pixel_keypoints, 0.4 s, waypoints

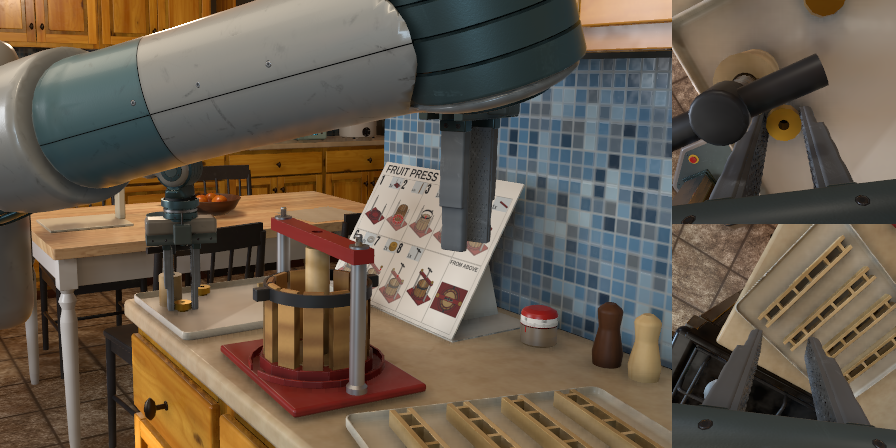R 133 11 810, -1 98 18, 58 -14 80, 44. L -292 151 1512, -1 98 18, 96 -4 27, 33. Base. Camera 443, 1 -98 -18

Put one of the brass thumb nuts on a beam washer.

R633338500614521500642507500 L350484475358579472347579478 B500501500
